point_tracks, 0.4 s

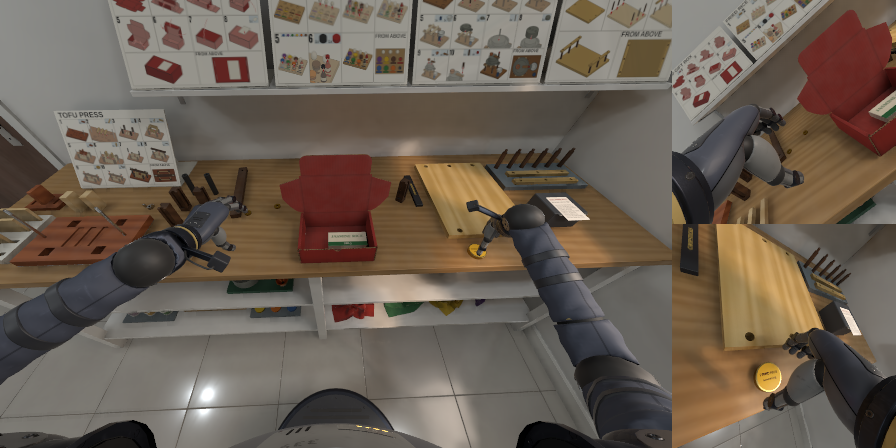R 467 53 721, 0 67 74, 58 -60 55, 83, tips 15 -3 125, 21 95 126, 4 95 125, -13 94 121, -28 96 106. L -244 9 562, 8 25 97, -16 96 -23, 81, tips 15 1 124, 21 -95 125, 4 -94 125, -12 -95 122, -27 -96 107. Base. Head 0 48. Camera 1471, 0 -67 -74
0: (504.1, 213.0, 0.632)
1: (479.2, 250.8, 0.692)
2: (486.6, 229.7, 0.749)
3: (0.015, -0.003, 0.125)
4: (0.021, 0.095, 0.126)
5: (0.004, 0.095, 0.125)
6: (-0.013, 0.094, 0.121)
7: (-0.028, 0.096, 0.106)
10: (204.6, 212.4, 0.446)
11: (230.0, 246.9, 0.550)
12: (240.7, 207.5, 0.573)
13: (0.015, 0.001, 0.124)
14: (0.021, -0.095, 0.125)
15: (0.004, -0.094, 0.125)
16: (-0.012, -0.095, 0.122)
17: (-0.027, -0.096, 0.107)
base: (0.000, 0.000, 0.000)
head: (0.002, 0.836)

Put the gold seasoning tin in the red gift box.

0: (496.2, 223.6, 0.660)
1: (473.4, 257.9, 0.723)
2: (480.3, 239.0, 0.775)
3: (0.015, 0.001, 0.125)
4: (0.021, 0.091, 0.126)
5: (0.004, 0.087, 0.125)
6: (-0.013, 0.085, 0.121)
7: (-0.028, 0.093, 0.108)
10: (204.6, 212.4, 0.446)
11: (230.0, 247.0, 0.550)
12: (240.7, 207.4, 0.573)
13: (0.015, 0.002, 0.124)
15: (0.004, -0.095, 0.125)
16: (-0.012, -0.094, 0.122)
17: (-0.027, -0.095, 0.107)
head: (0.004, 0.836)
